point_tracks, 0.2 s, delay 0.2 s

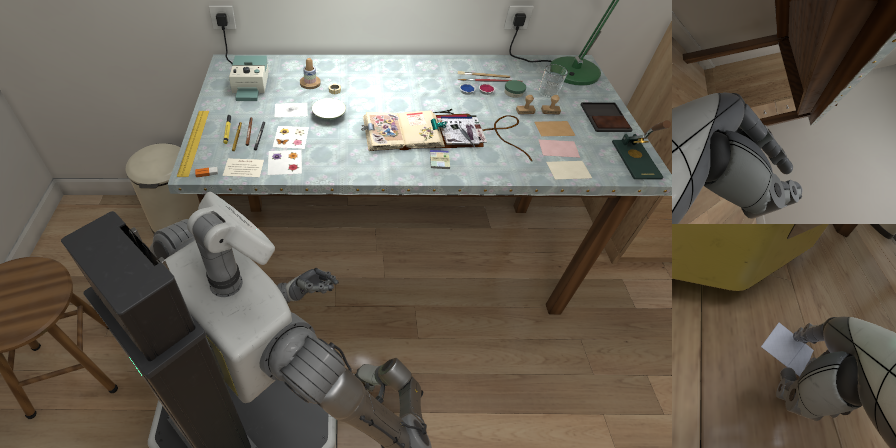R 111 586 1700, 10 72 69, -79 -36 50, 5, tips 24 72 117, 27 140 120, 7 47 80, -11 43 71. L -14 176 1403, 75 9 -66, -60 53 -60, 2, tips 16 -37 134, 17 -64 136, 7 -47 80, -11 -44 71. Camera 1666, 0 -67 -75
0: (364.4, 372.0, 1.618)
1: (369.3, 391.3, 1.694)
2: (363.5, 387.5, 1.706)
3: (0.024, 0.072, 0.117)
4: (0.027, 0.140, 0.120)
5: (0.007, 0.047, 0.080)
6: (-0.011, 0.043, 0.071)
10: (301.2, 276.8, 1.482)
11: (327.8, 286.0, 1.396)
12: (332.4, 281.3, 1.409)
13: (0.016, -0.037, 0.134)
14: (0.017, -0.064, 0.136)
15: (0.007, -0.047, 0.080)
16: (-0.011, -0.044, 0.071)

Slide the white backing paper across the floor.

0: (364.9, 373.4, 1.619)
1: (368.6, 391.7, 1.698)
2: (363.9, 388.7, 1.708)
4: (0.026, 0.128, 0.128)
10: (301.2, 276.8, 1.482)
11: (327.8, 286.0, 1.396)
12: (332.4, 281.3, 1.410)
13: (0.016, -0.037, 0.135)
